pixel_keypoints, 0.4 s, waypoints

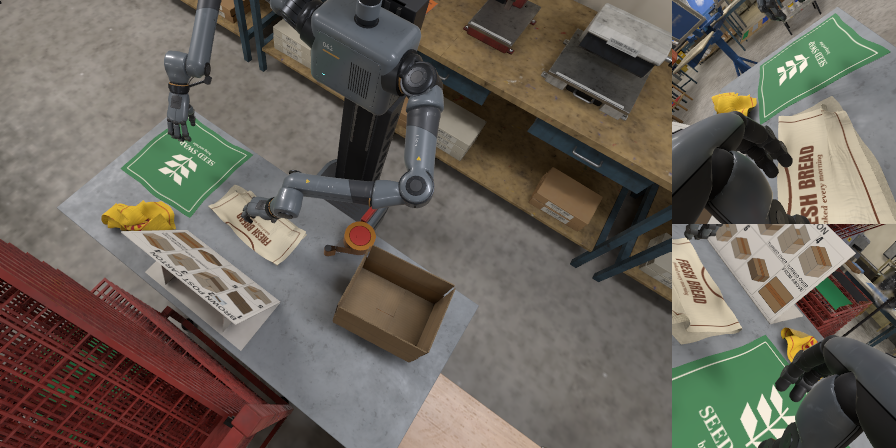R -511 -327 1375, -5 43 90, -19 88 -43, 50, tips 17 14 124, 27 80 125, 6 80 124, -16 80 121. L -237 -26 1298, -6 41 91, 93 35 -10, 50, tips 17 -14 123, 27 -80 125, 6 -80 125, -16 -80 121. Base. Camera 1299, 7 -42 -91

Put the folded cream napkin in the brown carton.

R331282543345311538339330542t500500500i500500500m500500500r500500500 L415461561428495552411475559t500500500i500500500m500500500r500500500 B500500500
